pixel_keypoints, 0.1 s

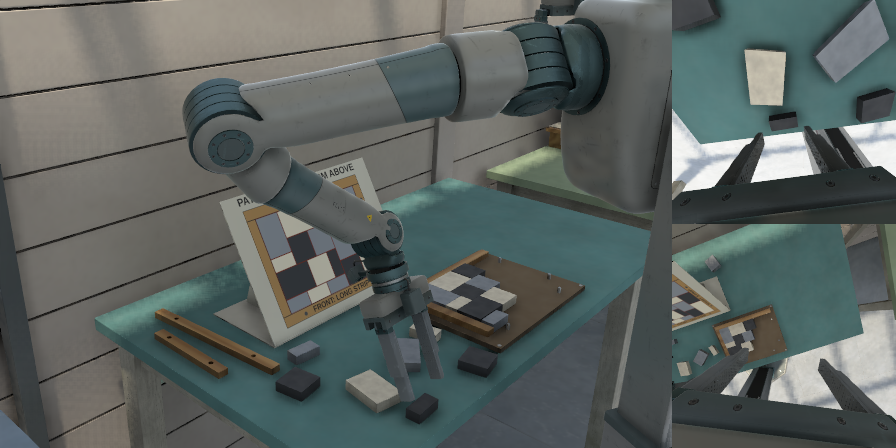R 493 -330 1542, -1 93 37, 94 -12 32, 128. L 141 262 1185, 29 95 10, 66 -28 70, 73. Base. Camera 1628, 1 -93 -38

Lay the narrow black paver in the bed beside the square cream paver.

R733185500 L563641504599723505568760505 B500500500
